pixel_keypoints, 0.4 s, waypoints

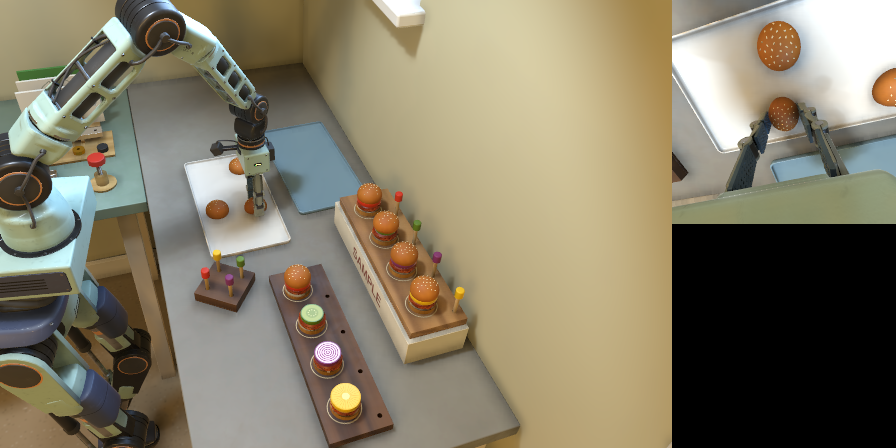R -203 -57 1526, -4 73 69, -36 -65 67, 49. Base. Camera 1044, 4 -73 -69

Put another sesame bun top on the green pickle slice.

R421398457426468461420445458 B500500500
